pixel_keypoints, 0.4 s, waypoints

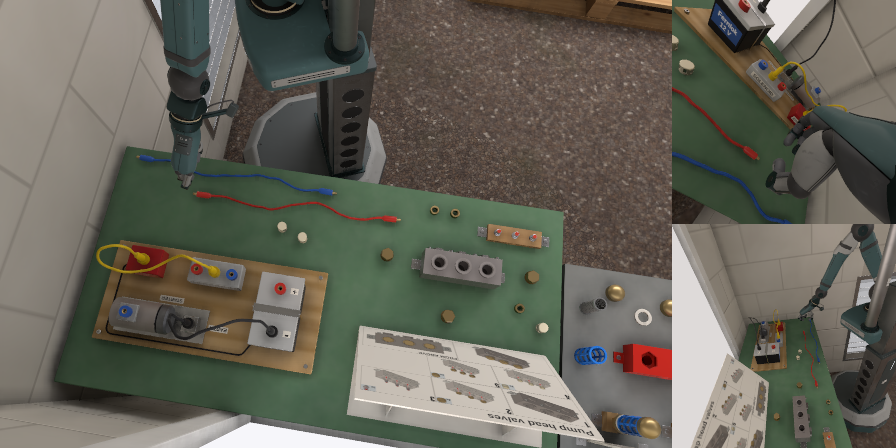R -322 -124 1145, -13 20 97, -24 94 -22, 13, tips 17 27 107, 18 67 108, 6 44 74. Base. Camera 1174, 1 -30 -96

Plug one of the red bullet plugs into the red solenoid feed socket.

R353422581356437570352456569t500500500i500500500m500500500 B500500500
